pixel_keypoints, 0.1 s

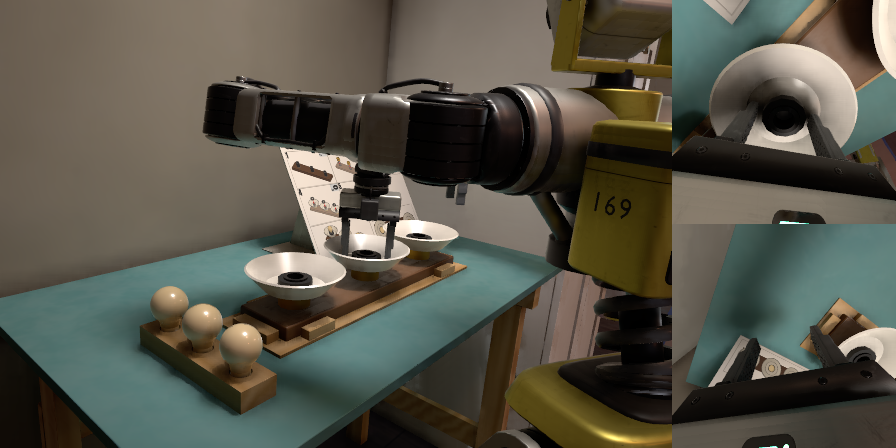R 293 -68 1216, -5 97 25, 8 26 -96, 70. L 58 57 944, -6 97 25, 99 8 -8, 70. Base. Camera 367, 6 -97 -25

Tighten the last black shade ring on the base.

R623385500612452500623463500 L534452500552546499506540500 B500500500
